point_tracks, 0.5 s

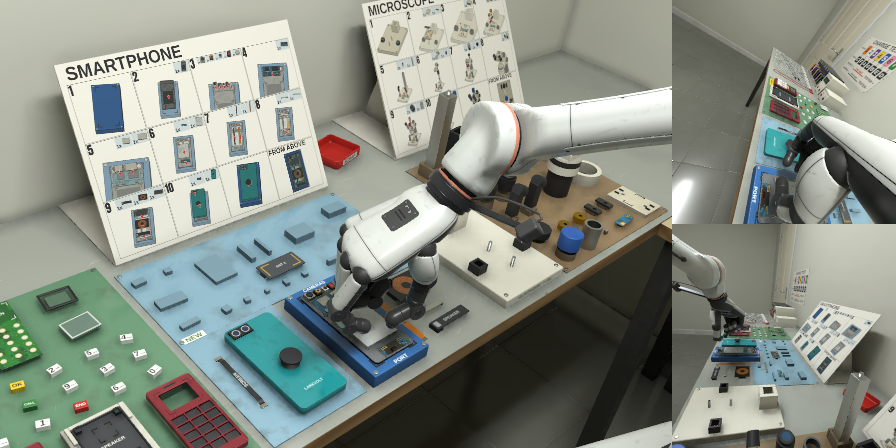R 52 135 1006, -11 81 57, -93 12 -36, 7, tips 24 46 154, 25 88 157, 9 62 106, -14 57 94, -30 56 85. Base. Camera 740, 11 -82 -57
0: (389.0, 254.0, 0.938)
1: (384.6, 325.0, 1.011)
2: (365.5, 328.5, 1.001)
3: (0.024, 0.046, 0.154)
4: (0.025, 0.088, 0.157)
5: (0.009, 0.062, 0.106)
6: (-0.014, 0.057, 0.094)
7: (-0.030, 0.056, 0.085)
base: (0.000, 0.000, 0.000)

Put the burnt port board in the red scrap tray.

0: (405.6, 256.1, 0.949)
1: (399.3, 325.0, 1.024)
2: (382.7, 331.1, 1.011)
